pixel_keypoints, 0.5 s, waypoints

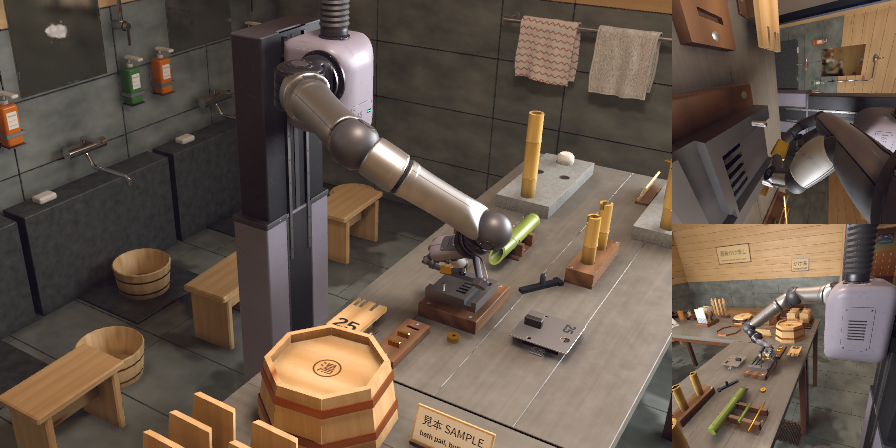R 224 94 1623, 20 51 84, -92 -20 34, 10, tips 15 23 90, 15 55 92, 6 37 53, -8 35 47. Base. Camera 874, 0 -90 -44

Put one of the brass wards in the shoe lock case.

R589568504614580507606575507t500503498i500495498m500500500r500499500 B500500500
